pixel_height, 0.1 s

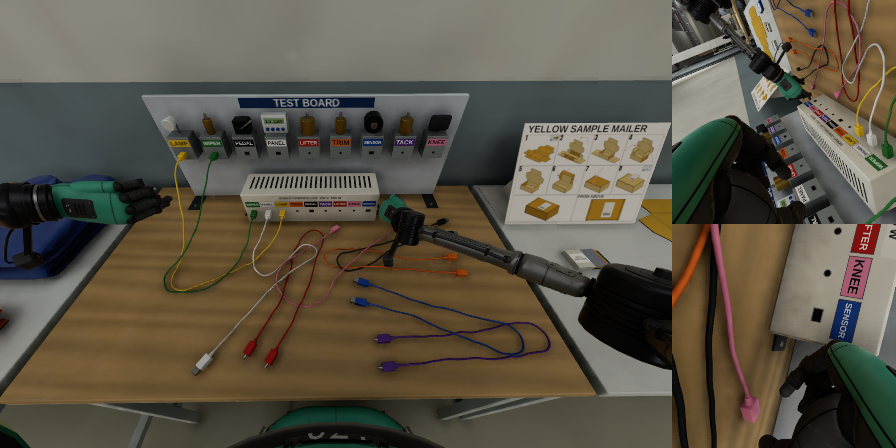R 200 524 526, 60 60 53, -70 7 71, 25, tips 15 19 125, 15 74 126, 7 44 74, -10 40 66, -22 39 59. L -366 321 378, 29 37 88, -94 -6 33, 12, tips 16 -28 124, 15 -66 125, 7 -43 74, -10 -40 66, -22 -39 59. Base. Head 0 43. Camera 565, 0 73 69, 100 0 0

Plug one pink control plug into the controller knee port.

R400214053499500500501t499500500i500500500m500500500l500500500 Lt500500500i500500499m500500500r500500500l500500500 B500500500
